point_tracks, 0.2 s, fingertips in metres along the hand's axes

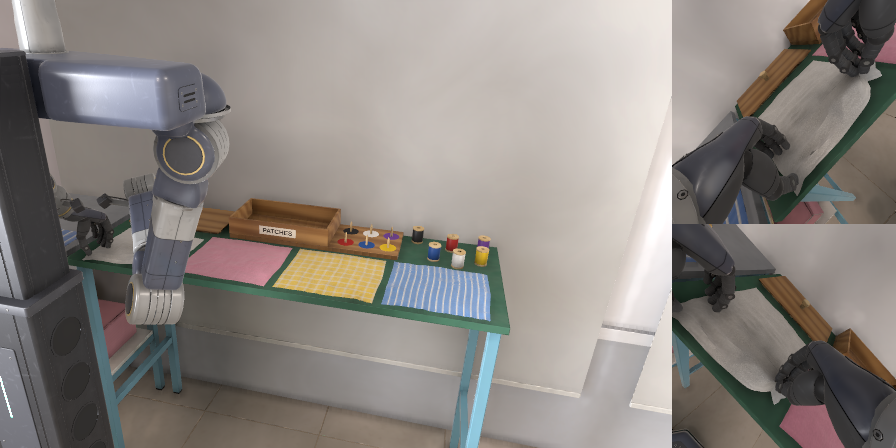R -457 69 1279, -3 92 40, -4 -40 92, 0, tips 15 45 124, 21 56 124, 4 50 126, -13 48 122, -28 50 109. L -640 61 1315, -2 91 42, -47 36 -81, 37, tips 14 -20 124, 22 -73 126, 4 -72 126, -13 -73 122, -28 -74 110. Base. Camera 631, 4 -92 -40
0: (154.7, 206.6, 1.231)
1: (158.7, 251.1, 1.270)
2: (160.9, 247.7, 1.288)
3 thumb: (0.015, 0.045, 0.124)
4 index: (0.021, 0.056, 0.124)
5 middle: (0.004, 0.050, 0.126)
6 ring: (-0.013, 0.048, 0.122)
7 little: (-0.028, 0.050, 0.109)
10: (88.1, 204.5, 1.265)
11: (87.3, 250.1, 1.292)
12: (105.7, 241.6, 1.338)
13 thumb: (0.014, -0.020, 0.124)
14 index: (0.022, -0.073, 0.126)
15 middle: (0.004, -0.072, 0.126)
16 ring: (-0.013, -0.073, 0.122)
17 little: (-0.028, -0.074, 0.110)
base: (0.000, 0.000, 0.000)

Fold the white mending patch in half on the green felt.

0: (154.6, 206.6, 1.231)
1: (158.7, 251.1, 1.270)
2: (160.9, 247.7, 1.288)
3 thumb: (0.020, 0.077, 0.106)
4 index: (0.020, 0.042, 0.118)
5 middle: (0.005, 0.039, 0.120)
6 ring: (-0.013, 0.049, 0.121)
10: (88.2, 206.0, 1.265)
11: (87.6, 251.4, 1.293)
12: (105.7, 243.0, 1.338)
13 thumb: (0.015, -0.021, 0.124)
14 index: (0.021, -0.073, 0.126)
17 little: (-0.028, -0.074, 0.109)
